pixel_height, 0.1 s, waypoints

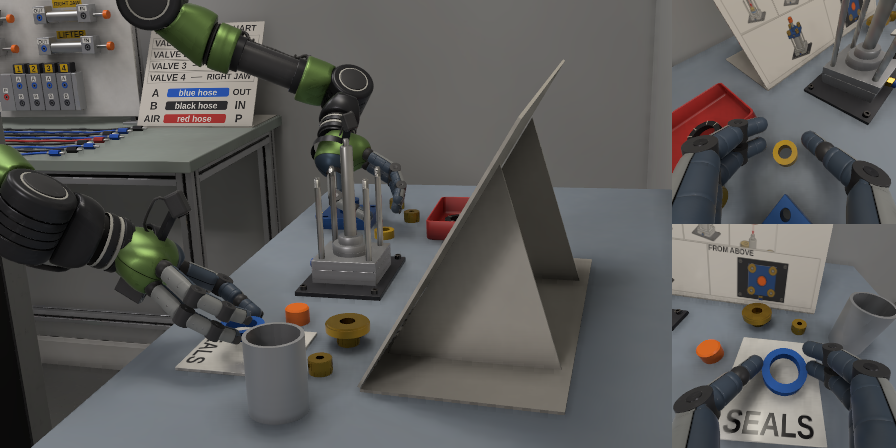R -119 342 835, 83 50 -24, -18 -17 -97, 41, tips 0 -30 146, 12 27 146, -12 29 147. L 47 339 1227, 46 57 -68, -88 22 -41, 34, tips 0 27 145, 12 -25 147, -12 -25 146. Base. Camera 387, -2 28 96, 100 5 0

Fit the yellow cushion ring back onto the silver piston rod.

R249292062500500500496t500502499i500500500m500497499 L380215034t500500500i500500500m500500500 B500500500
